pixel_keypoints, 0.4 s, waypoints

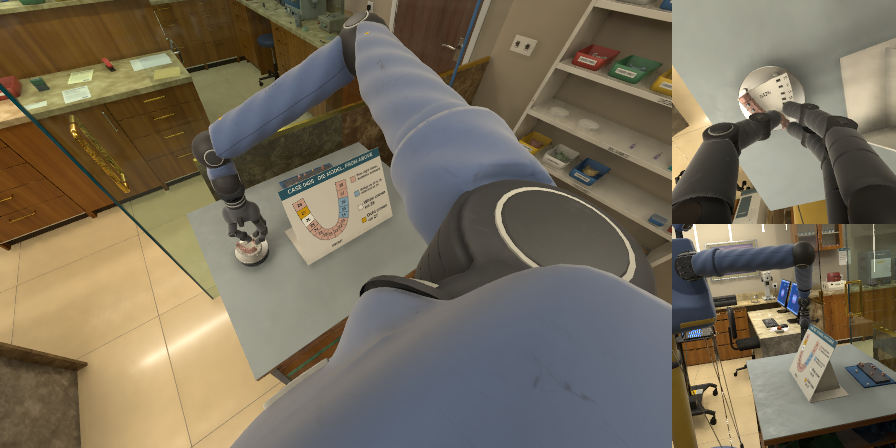R -294 46 899, 1 62 79, 98 -17 12, 3, tips 0 -15 176, 15 7 177, -15 14 178. Base. Head -45 52. Camera 1731, 0 -61 -79

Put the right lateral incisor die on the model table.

R408484521415520513419519512t500503498i500500500m500493497 B500500500 E503499
